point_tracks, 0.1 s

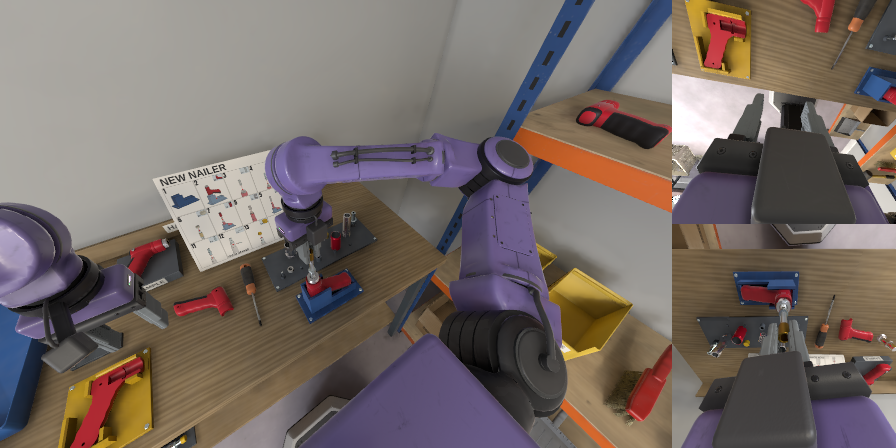R -57 63 480, -1 70 72, -74 48 -47, 16. L -315 166 354, -2 69 73, 85 -37 37, 56. Base. Head -34 46. Camera 622, 0 -69 -72
0: (302.9, 211.1, 0.394)
1: (314.9, 247.8, 0.488)
2: (301.5, 256.8, 0.472)
10: (73.2, 292.7, 0.267)
11: (163.3, 315.4, 0.368)
12: (106.8, 341.1, 0.341)
base: (0.000, 0.000, 0.000)
head: (-0.601, 0.803)

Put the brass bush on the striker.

0: (304.5, 222.2, 0.414)
1: (312.9, 257.2, 0.505)
2: (305.8, 262.2, 0.496)
10: (73.3, 292.6, 0.268)
11: (163.3, 315.3, 0.369)
12: (106.8, 341.0, 0.341)
head: (-0.599, 0.802)
